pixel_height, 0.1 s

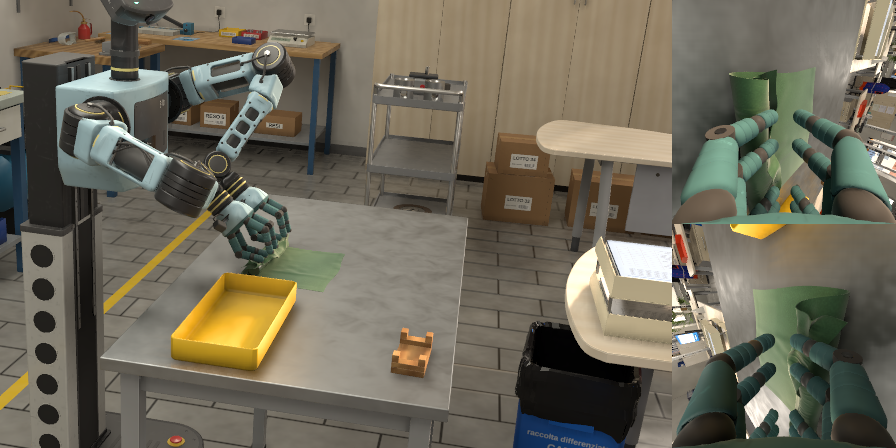R -113 677 1813, 73 67 -14, -65 75 13, 15, tips 19 -17 131, 19 14 130, -19 14 130, -19 -17 131. L -90 677 1933, 73 67 -15, 65 -74 -14, 15, tips 19 17 131, 19 -14 130, -19 -14 130, -19 17 131. Base. Camera 728, 2 31 95, 100 -7 0

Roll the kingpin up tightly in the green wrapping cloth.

R276253048499500500505t500500500i500505502m500504502r500500500 L289236047500500500505t500500500i500495502m500495502r500500500 B500500500
